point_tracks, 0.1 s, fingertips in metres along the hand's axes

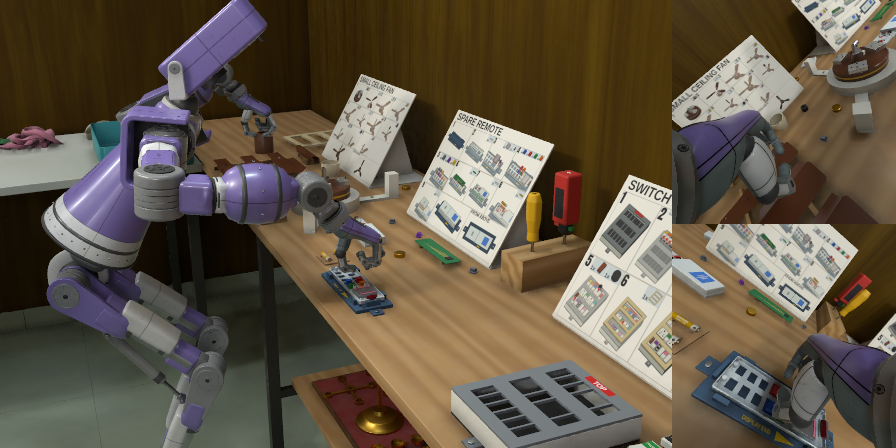R 51 102 1675, 3 94 33, 94 -14 32, 8, tips 17 31 107, 18 64 107, 6 43 74, -10 40 66. L -231 -260 2444, 3 94 33, -100 3 2, 7, tips 17 -31 106, 18 -63 108, 6 -43 74, -10 -41 66. Base. Camera 696, -3 -94 -34
0: (358.7, 217.3, 1.635)
1: (353.5, 272.8, 1.671)
2: (365.9, 270.7, 1.679)
3 thumb: (0.017, 0.031, 0.107)
4 index: (0.018, 0.064, 0.107)
5 middle: (0.006, 0.043, 0.074)
6 ring: (-0.010, 0.040, 0.066)
10: (256.5, 98.3, 2.404)
11: (254.6, 137.7, 2.444)
12: (263.5, 137.4, 2.443)
13 thumb: (0.017, -0.031, 0.106)
14 index: (0.018, -0.063, 0.108)
15 middle: (0.006, -0.043, 0.074)
16 ring: (-0.010, -0.041, 0.066)
base: (0.000, 0.000, 0.000)

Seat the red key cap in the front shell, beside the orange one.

0: (358.8, 222.3, 1.637)
1: (353.5, 277.6, 1.673)
2: (366.0, 275.4, 1.682)
3 thumb: (0.017, 0.031, 0.106)
4 index: (0.017, 0.063, 0.107)
5 middle: (0.006, 0.044, 0.074)
6 ring: (-0.010, 0.041, 0.065)
13 thumb: (0.017, -0.031, 0.107)
14 index: (0.017, -0.063, 0.108)
15 middle: (0.006, -0.043, 0.075)
